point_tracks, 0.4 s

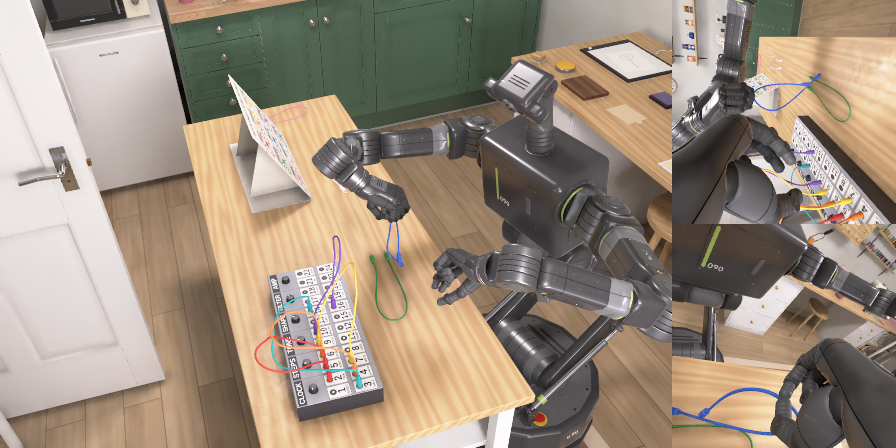R 132 -7 1530, 19 76 62, 96 -2 -27, 0, tips 18 39 107, 19 51 108, 7 45 63, -10 43 56, -22 42 51. L 211 137 1303, -59 62 52, -1 63 -77, 24, tips 15 -27 124, 24 -67 125, 6 -67 125, -9 -40 66, -21 -39 60. Base. Camera 1213, -6 -77 -63
0: (384.2, 178.9, 1.455)
1: (387.1, 220.0, 1.532)
2: (395.5, 219.9, 1.527)
3: (0.018, 0.039, 0.107)
4: (0.019, 0.051, 0.108)
5: (0.007, 0.045, 0.063)
6: (-0.010, 0.043, 0.056)
7: (-0.022, 0.042, 0.051)
10: (483.1, 256.0, 1.241)
11: (441.9, 299.7, 1.286)
12: (439.4, 283.8, 1.320)
13: (0.015, -0.027, 0.124)
14: (0.024, -0.067, 0.125)
15: (0.006, -0.067, 0.125)
16: (-0.009, -0.040, 0.066)
17: (-0.021, -0.039, 0.060)
base: (0.000, 0.000, 0.000)

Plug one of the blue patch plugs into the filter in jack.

0: (378.0, 153.7, 1.428)
1: (383.0, 197.4, 1.503)
2: (391.5, 196.9, 1.497)
3: (0.021, 0.061, 0.092)
4: (0.024, 0.032, 0.092)
6: (-0.011, 0.042, 0.056)
7: (-0.021, 0.042, 0.051)
10: (483.3, 256.0, 1.241)
11: (442.0, 299.6, 1.286)
12: (439.5, 283.8, 1.321)
13: (0.015, -0.026, 0.124)
14: (0.024, -0.066, 0.125)
15: (0.006, -0.066, 0.125)
